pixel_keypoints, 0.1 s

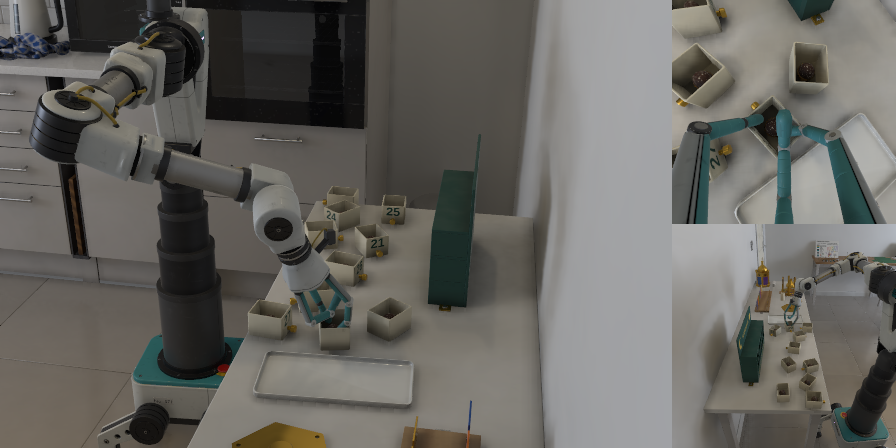R 0 199 1575, 33 73 60, 37 48 -79, 45, tips 0 -42 199, 2 1 198, 37 -21 137. Base. Camera 879, 0 -91 -42

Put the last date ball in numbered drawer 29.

R477593500492642501507675499t500499500i500500500m500500500
